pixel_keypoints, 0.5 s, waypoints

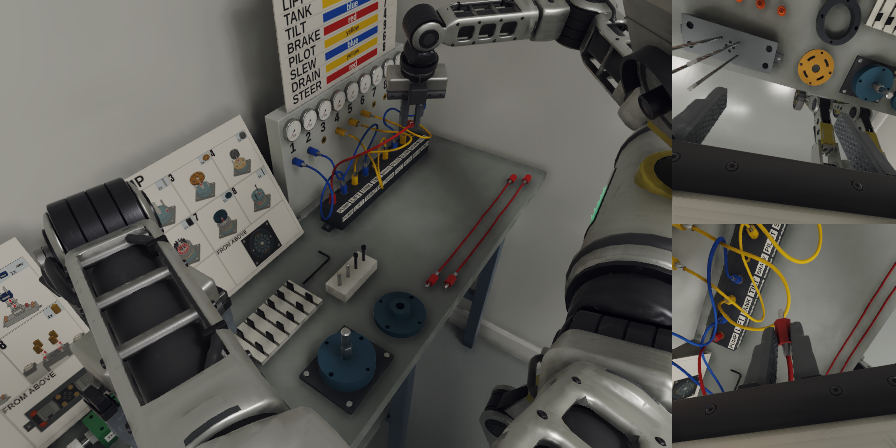R 156 -218 963, 3 57 82, 100 -2 -2, 15. L -151 160 457, 4 74 67, 57 -57 60, 110. Base. Camera 735, -4 -74 -67

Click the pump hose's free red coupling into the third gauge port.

R568283501541345501549342510 L311628499 B500500500
